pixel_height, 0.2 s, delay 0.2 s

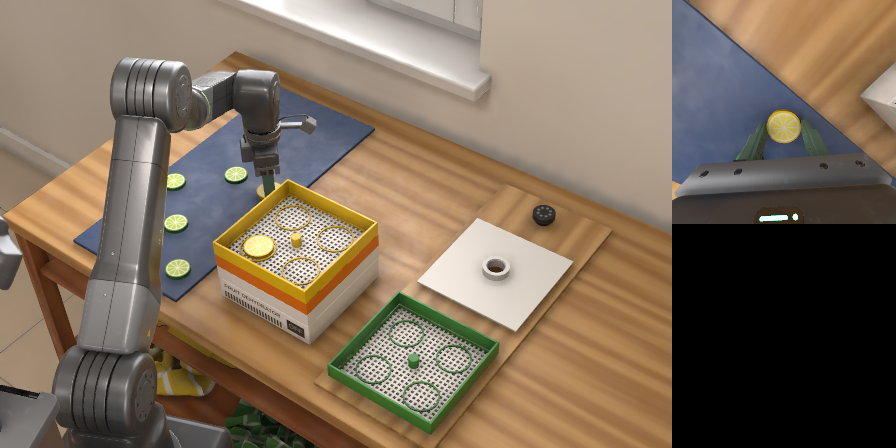R -188 1325 1536, 0 100 0, 13 0 -99, 48. Base. Camera 1352, -3 68 73, 100 4 0

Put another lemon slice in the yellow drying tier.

R265157102500500500498 B500500500
